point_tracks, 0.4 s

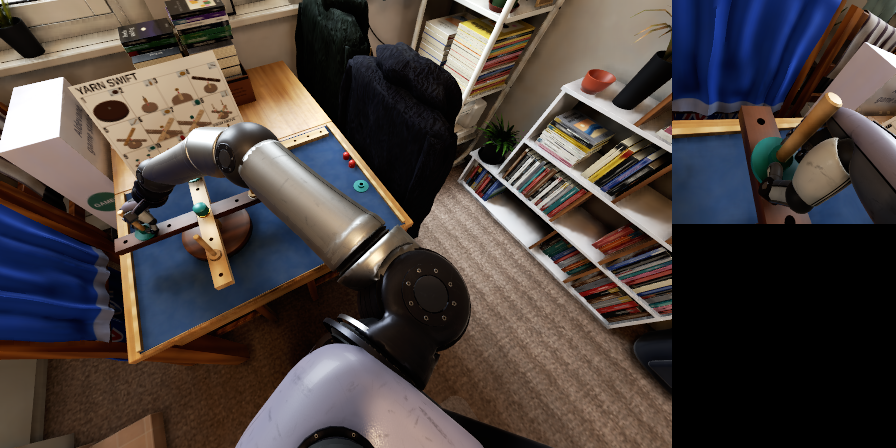R -483 19 619, -11 78 61, -96 -26 15, 9, tips 14 24 90, 15 53 92, 5 37 56, -8 35 50. Base. Head -52 59. Camera 668, 0 -51 -86
0: (124.2, 189.6, 0.545)
1: (148.8, 232.0, 0.617)
2: (139.3, 229.1, 0.621)
3: (0.014, 0.024, 0.090)
4: (0.015, 0.053, 0.092)
5: (0.005, 0.037, 0.056)
6: (-0.008, 0.035, 0.050)
base: (0.000, 0.000, 0.000)
head: (-0.902, 1.033)

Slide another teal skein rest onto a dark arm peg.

0: (119.7, 184.7, 0.532)
1: (146.4, 228.9, 0.603)
2: (134.6, 225.3, 0.609)
3: (0.014, 0.018, 0.090)
4: (0.015, 0.058, 0.092)
5: (0.005, 0.037, 0.057)
head: (-0.902, 1.031)
